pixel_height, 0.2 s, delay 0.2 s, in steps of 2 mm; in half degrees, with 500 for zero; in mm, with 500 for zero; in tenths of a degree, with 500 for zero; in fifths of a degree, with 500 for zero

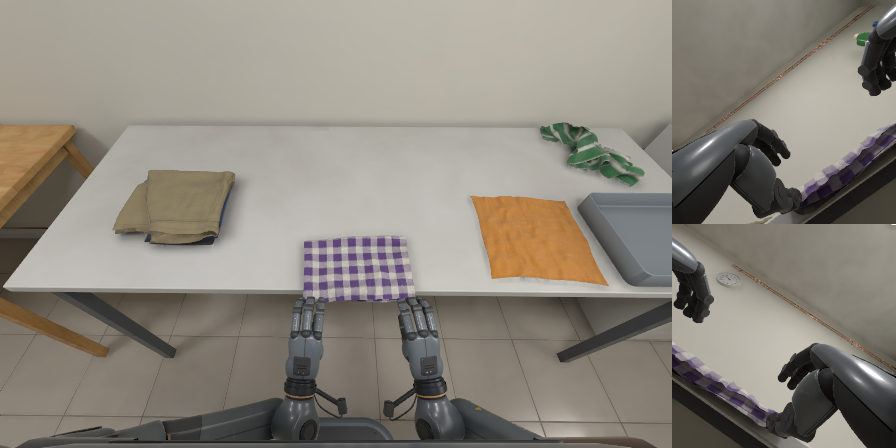R 154 643 254, -13 24 96, -4 -97 24, 44, tips 17 17 124, 26 77 125, 6 77 125, -15 77 121. L -44 639 254, 7 23 97, -3 97 -23, 43, tips 17 -17 124, 26 -76 125, 6 -76 125, -15 -77 121. Base. Head 0 52. Camera 1465, 0 78 62, 100 0 0

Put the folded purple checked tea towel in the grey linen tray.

R401310402513501501523t500488500i501511500m500512500r499511500 L316310403512500499524t500513500i501487500m500487500r499488500 B500500500 E499500
